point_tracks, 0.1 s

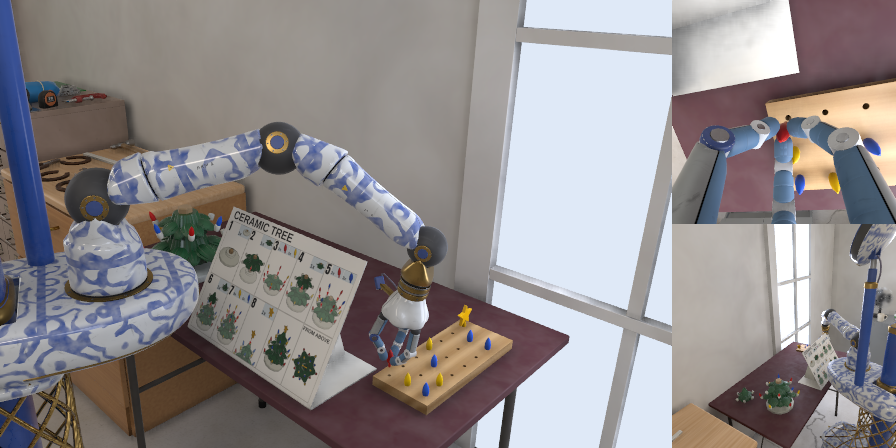R 110 260 1249, -22 87 43, 97 17 15, 9, tips 0 -13 146, 10 6 147, -10 5 146. Base. Camera 1514, 1 -93 -37
0: (406.6, 304.5, 1.197)
1: (383.4, 352.8, 1.247)
2: (397.2, 354.8, 1.251)
3: (0.000, -0.013, 0.146)
4: (0.010, 0.006, 0.147)
5: (-0.010, 0.005, 0.146)
base: (0.000, 0.000, 0.000)

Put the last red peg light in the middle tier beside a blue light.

0: (411.1, 299.7, 1.201)
1: (389.5, 348.4, 1.251)
2: (399.1, 349.9, 1.254)
3: (0.000, -0.005, 0.142)
4: (-0.001, -0.001, 0.140)
5: (0.000, 0.000, 0.140)
